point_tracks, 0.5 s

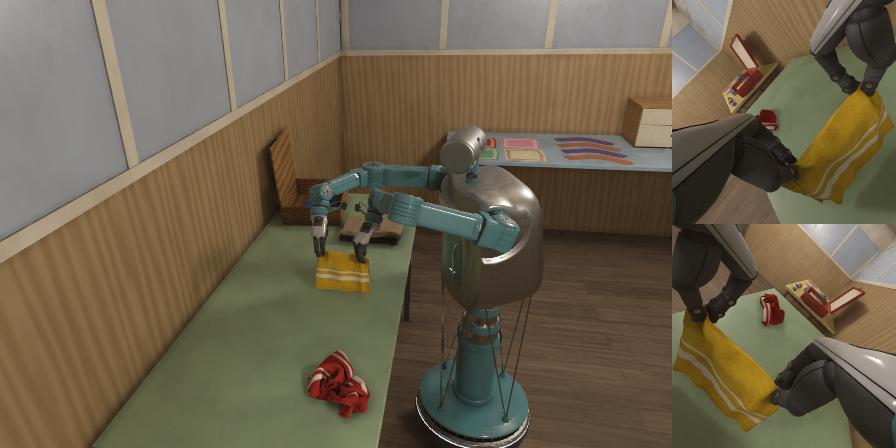R -51 106 1800, 6 91 41, -21 41 -89, 0, tips 13 35 124, 21 47 125, 6 50 125. L 89 124 1752, 0 90 43, 47 -38 80, 0, tips 15 -34 124, 21 -48 125, 4 -49 125. Base. Camera 1040, -3 -90 -43
0: (318.6, 222.1, 1.751)
1: (321.6, 251.0, 1.808)
2: (320.3, 253.6, 1.791)
3: (0.013, 0.035, 0.124)
4: (0.021, 0.047, 0.125)
5: (0.006, 0.050, 0.125)
10: (361.0, 227.7, 1.700)
11: (361.3, 256.9, 1.760)
12: (358.9, 259.4, 1.744)
13: (0.015, -0.034, 0.124)
14: (0.021, -0.048, 0.125)
15: (0.004, -0.049, 0.125)
base: (0.000, 0.000, 0.000)

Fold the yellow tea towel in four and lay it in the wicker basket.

0: (312.5, 213.2, 1.749)
1: (315.4, 243.1, 1.802)
2: (313.1, 245.3, 1.785)
3: (0.020, 0.072, 0.105)
4: (0.018, 0.023, 0.111)
5: (0.005, 0.037, 0.118)
10: (351.9, 221.3, 1.677)
11: (352.3, 251.9, 1.733)
12: (348.9, 253.9, 1.718)
13: (0.020, -0.074, 0.104)
14: (0.018, -0.022, 0.110)
15: (0.005, -0.035, 0.117)
